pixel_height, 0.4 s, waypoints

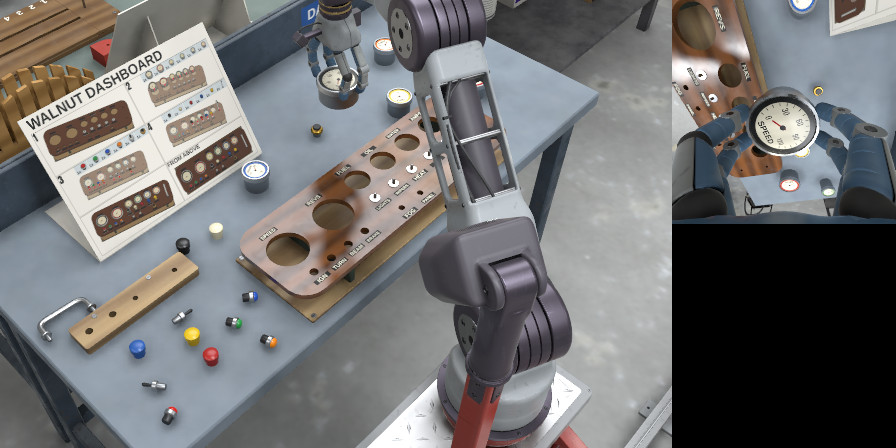R 0 964 1249, 2 100 0, -58 1 81, 71, tips 19 -45 146, 18 42 146, -18 43 147, -18 -46 146. Base. Camera 1184, 0 74 67, 100 0 0

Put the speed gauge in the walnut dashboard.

R293126199499511500485t500517498i500473495m500472496r500529496
